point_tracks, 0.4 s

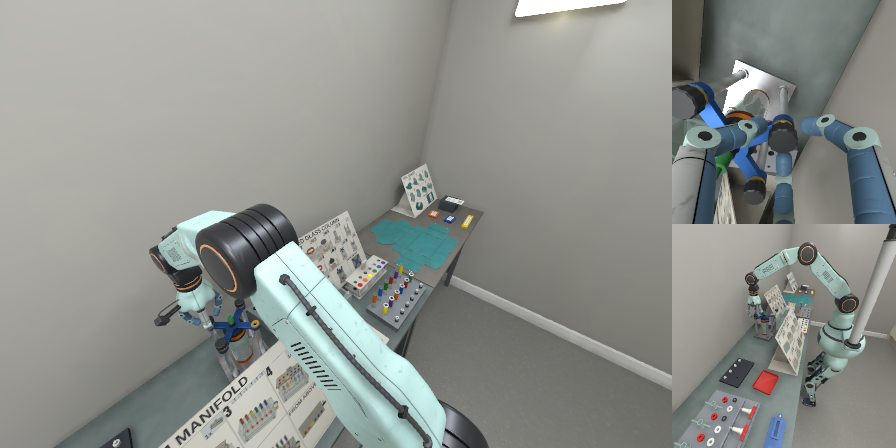R -380 284 664, 0 85 53, -61 -42 67, 39, tips 0 -27 146, 24 14 146, -24 14 147. Base. Camera 804, 0 -85 -53
0: (192.9, 291.0, 0.600)
1: (209.0, 326.0, 0.644)
2: (204.4, 311.9, 0.684)
3: (0.000, -0.027, 0.146)
4: (0.024, 0.014, 0.146)
5: (-0.024, 0.014, 0.147)
base: (0.000, 0.000, 0.000)

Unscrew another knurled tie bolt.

0: (193.1, 291.0, 0.600)
1: (199.3, 327.8, 0.639)
2: (213.4, 310.4, 0.688)
3: (0.000, -0.028, 0.146)
